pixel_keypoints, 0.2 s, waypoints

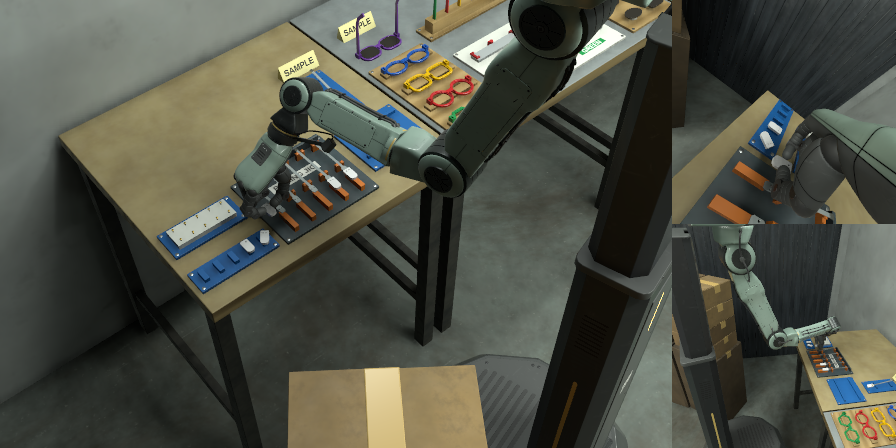R -143 -30 1749, 4 66 75, -79 48 -38, 4, tips 22 40 129, 24 72 130, 8 54 76, -13 51 67. Base. Camera 1324, -5 -66 -75

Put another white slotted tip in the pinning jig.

R447406507456464506450469508t500505498i501495498m500500501r500500500 B500500500
